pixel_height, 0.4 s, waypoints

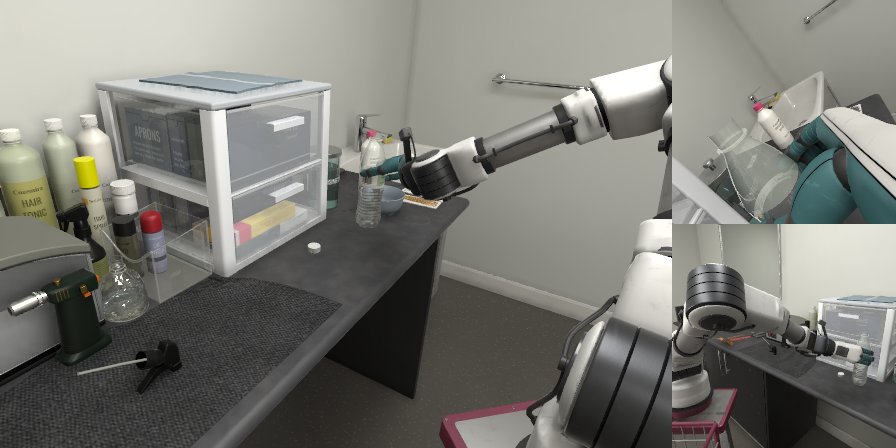R 98 298 922, -73 37 57, 62 0 79, 48, tips 15 16 124, 20 79 125, 4 79 125, -12 77 122. Camera 479, 2 43 90, 100 -4 0

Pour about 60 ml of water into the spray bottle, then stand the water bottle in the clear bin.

R372169181500500500486t502531492i500481496m501491498r501494499
